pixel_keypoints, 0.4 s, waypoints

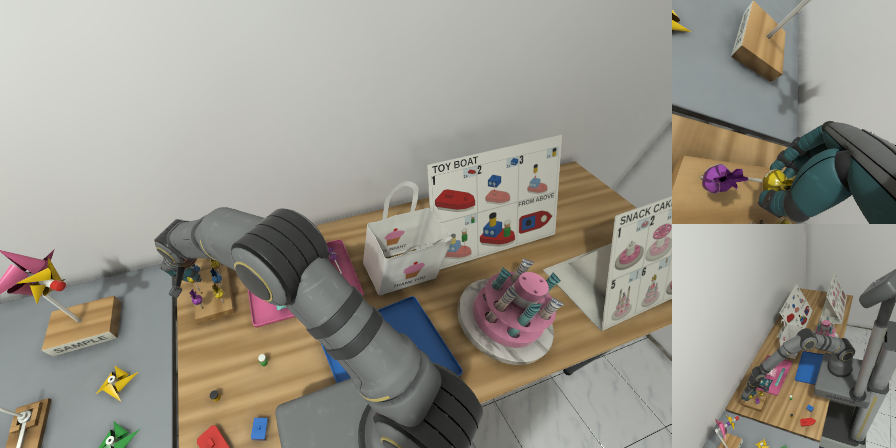R -345 127 774, 22 53 82, -93 -14 34, 18, tips 13 22 104, 18 53 106, 4 52 105. Base. Camera 772, 0 -66 -75

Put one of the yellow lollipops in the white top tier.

R310496376354541396345539391t500504499i500496499m500498499 B500500500
